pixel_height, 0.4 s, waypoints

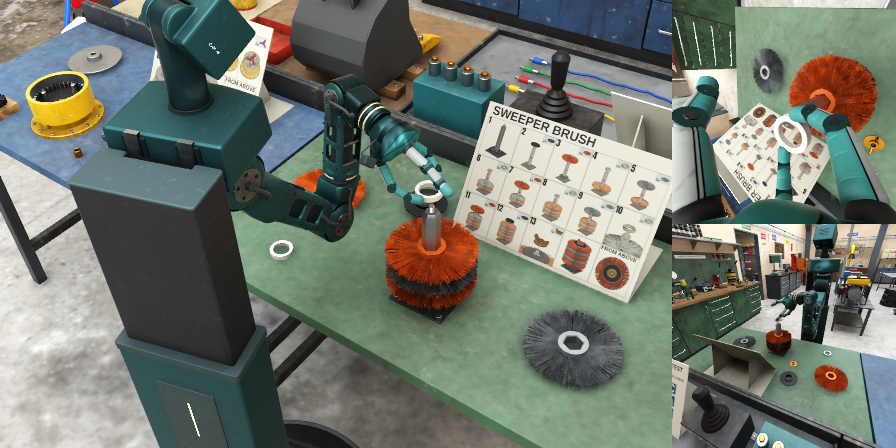R 99 933 1126, 50 77 -39, -37 60 71, 89, tips 0 -88 152, 14 8 153, -48 28 153. Base. Camera 1217, -5 66 75, 100 7 0

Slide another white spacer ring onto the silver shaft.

R426198278500505500485t500500500i487493494m518490498
